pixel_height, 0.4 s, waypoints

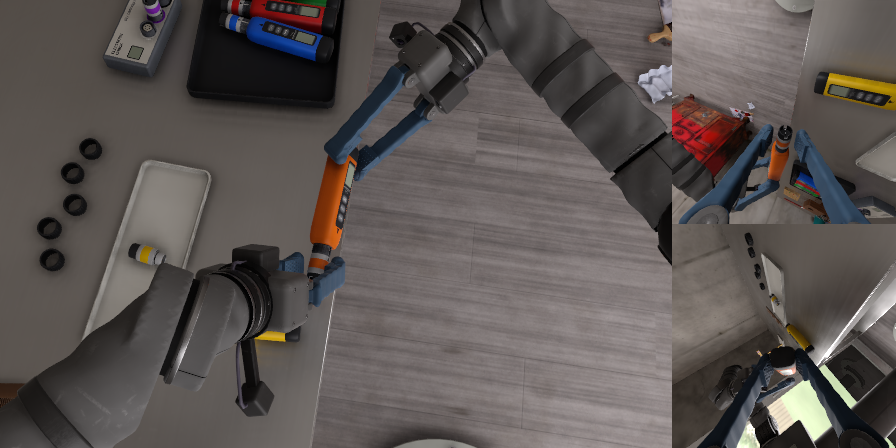R 20 674 326, -71 33 -62, 45 89 -3, 34. L -20 677 186, 38 83 40, -92 33 20, 34. Camera 798, 1 94 34, 100 -1 0

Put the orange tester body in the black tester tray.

R348141123494508498467 L294274141499493502500
